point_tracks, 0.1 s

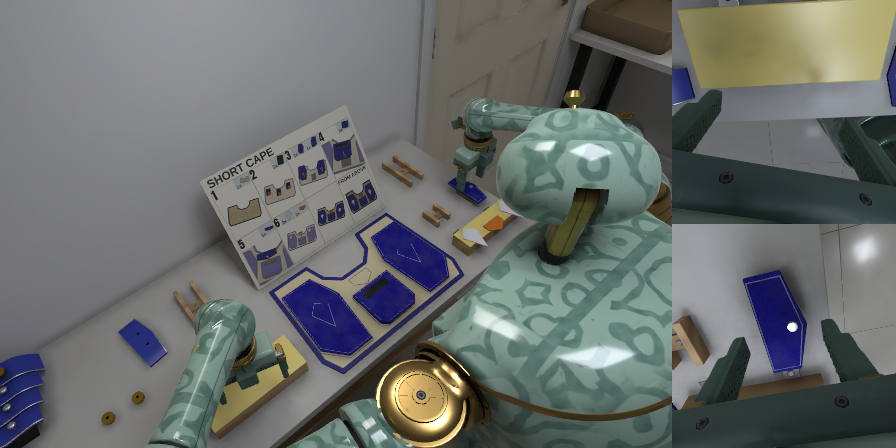R 365 -120 1274, 8 67 74, 77 -51 38, 68. L -153 296 873, 8 68 73, 92 -34 21, 110. Base. Camera 1746, -8 -67 -74
0: (475.7, 143.4, 1.186)
1: (458.6, 186.4, 1.258)
2: (480.0, 171.1, 1.291)
10: (237.4, 351.7, 0.785)
11: (285.3, 368.5, 0.887)
12: (218.6, 397.1, 0.859)
base: (0.000, 0.000, 0.000)

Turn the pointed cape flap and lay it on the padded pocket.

0: (474.7, 148.3, 1.197)
1: (457.9, 190.7, 1.268)
2: (479.2, 175.4, 1.302)
10: (237.4, 351.8, 0.785)
11: (285.3, 368.6, 0.887)
12: (218.6, 397.2, 0.859)
